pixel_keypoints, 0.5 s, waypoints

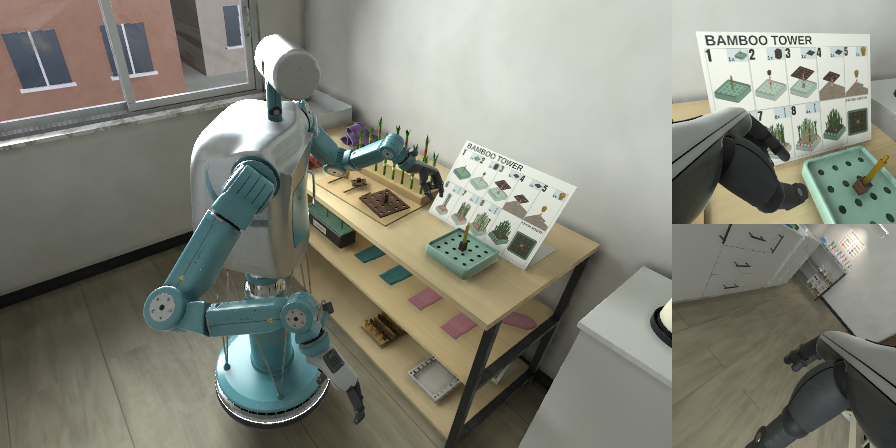R 7 374 899, -3 82 57, 72 41 -55, 96, tips 15 -12 123, 21 106 124, 4 106 125. L 338 -98 1407, 32 95 -5, -80 24 -55, 20, tips 15 -22 124, 15 -71 126, 7 -43 74. Base. Camera 879, 2 -82 -57

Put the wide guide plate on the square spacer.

R504704499484731500522782500t500500500i500500500 L565380554571429553581425556t500501500i500500500m500499499 B500500500
